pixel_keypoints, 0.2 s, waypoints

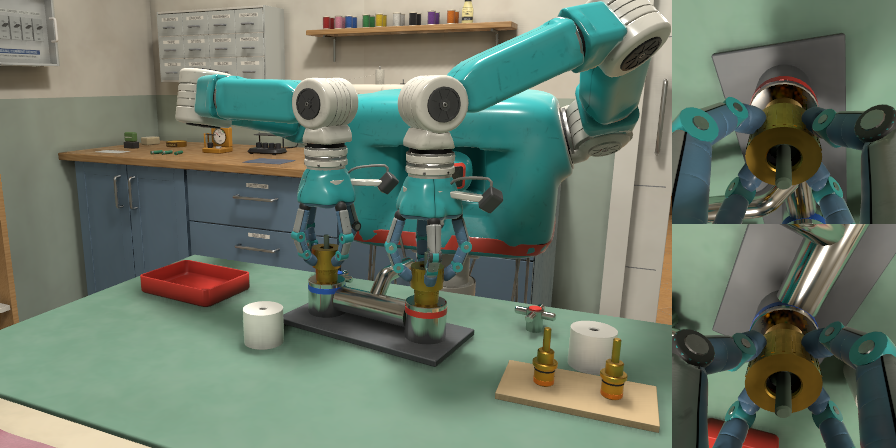R -13 44 880, 0 97 23, -82 14 -56, 34, tips 0 -24 122, 23 0 122, 0 24 123, -24 0 123. L 117 62 790, 0 97 23, 2 23 -97, 34, tips 0 24 122, 24 0 122, 0 -23 122, -23 0 122. Base. Camera 338, 0 -97 -23

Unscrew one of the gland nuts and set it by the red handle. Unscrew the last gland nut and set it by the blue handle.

R489415499496534501483545497t500528482i462500473m500461470r539500470 L592427499599571510581559487t500470480i458500467m500541467r541500466 B500500500
